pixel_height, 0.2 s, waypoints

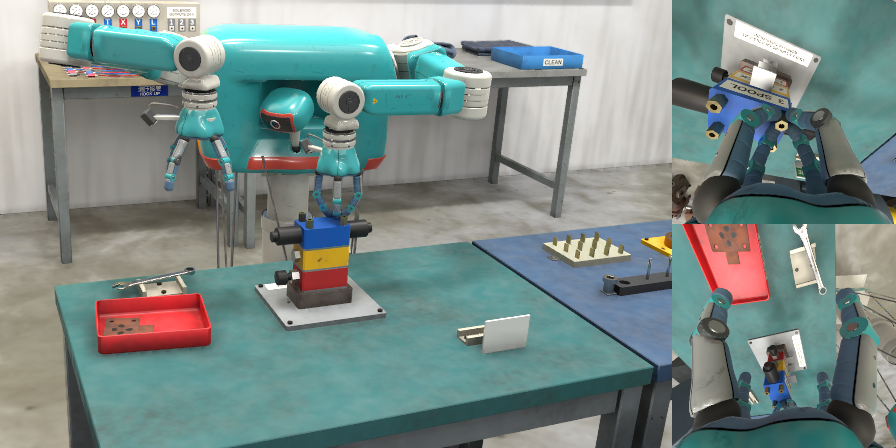R -221 460 1505, 0 100 0, 60 0 80, 126, tips 0 -73 123, 73 0 123, 0 73 123, -73 0 123. L 29 529 1554, 2 100 1, 2 -1 100, 12, tips 0 12 123, 13 0 124, 0 -14 124, -13 0 124. Base. Camera 707, 2 34 94, 100 -5 0

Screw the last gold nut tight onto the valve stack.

R198176245500500500500t500501500i500500500m500500500r500500500 L336210176500508500488t500492500i493500499m500509500r509500500 B500500501
